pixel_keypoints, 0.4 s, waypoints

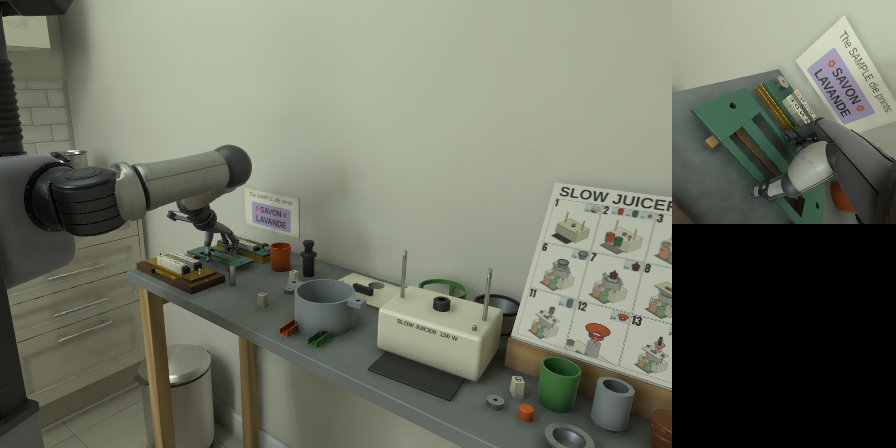R -336 88 1359, -2 96 28, 56 -22 80, 67, tips 14 1 105, 17 82 106, 3 80 105, -11 80 102. Base. Camera 1331, 2 -96 -28

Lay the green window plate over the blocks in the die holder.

R381477497373542501392533492t500520500i500492501m500492500r500495500 B500500500
